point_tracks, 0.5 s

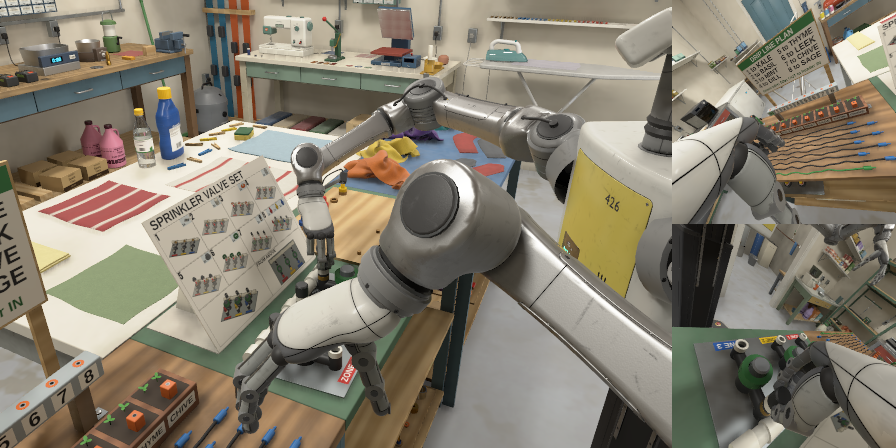R -31 84 1241, -1 89 46, 20 45 -87, 17, tips 16 33 134, 27 67 135, 6 66 135, -12 46 60. L -17 170 518, 0 89 46, 100 -1 3, 104, tips 9 10 133, 25 -112 135, 7 -113 135, -11 -113 131. Base. Camera 1567, 1 -89 -46
0: (321.6, 213.0, 1.186)
1: (320.3, 255.2, 1.257)
2: (323.0, 263.3, 1.225)
3: (0.016, 0.033, 0.134)
4: (0.027, 0.067, 0.135)
5: (0.006, 0.066, 0.135)
6: (-0.012, 0.046, 0.060)
10: (315.5, 296.0, 0.463)
11: (380.5, 396.4, 0.520)
12: (253.3, 399.6, 0.516)
13: (0.009, 0.010, 0.133)
14: (0.025, -0.112, 0.135)
15: (0.007, -0.113, 0.135)
16: (-0.011, -0.113, 0.131)
base: (0.000, 0.000, 0.000)

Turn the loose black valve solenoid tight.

0: (322.7, 212.9, 1.187)
1: (323.2, 256.7, 1.251)
2: (322.6, 261.6, 1.232)
3: (0.020, 0.067, 0.119)
4: (0.023, 0.050, 0.129)
5: (0.006, 0.051, 0.128)
10: (317.0, 295.3, 0.463)
11: (381.6, 395.9, 0.520)
12: (254.4, 398.9, 0.516)
